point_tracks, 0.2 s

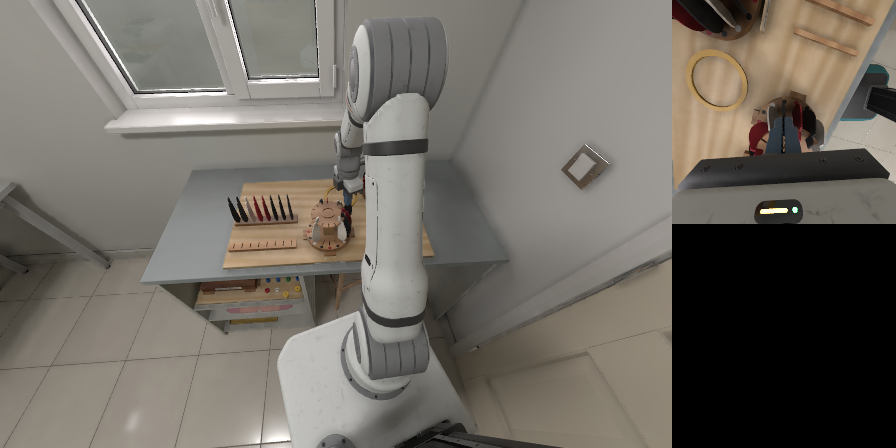R 40 -80 824, 2 61 79, 44 70 -56, 2. Base. Head -20 52. Camera 760, 0 -62 -78
0: (347.3, 172.5, 0.729)
1: (345.2, 197.7, 0.830)
2: (348.2, 201.8, 0.817)
base: (0.000, 0.000, 0.000)
head: (-0.355, 0.902)

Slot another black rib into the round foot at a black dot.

0: (347.3, 173.6, 0.732)
1: (345.3, 198.8, 0.832)
2: (348.0, 202.5, 0.821)
